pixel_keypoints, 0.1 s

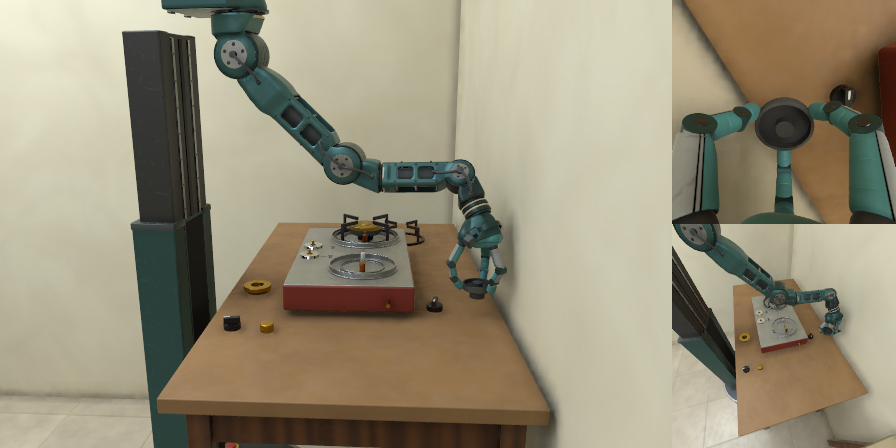R 320 132 1300, 1 97 24, -53 -20 82, 62, tips 0 -39 152, 34 20 152, -34 20 152. Base. Camera 527, -1 -97 -24

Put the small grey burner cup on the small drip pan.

R643495496651579501630566492t500515496i482490494m517489494
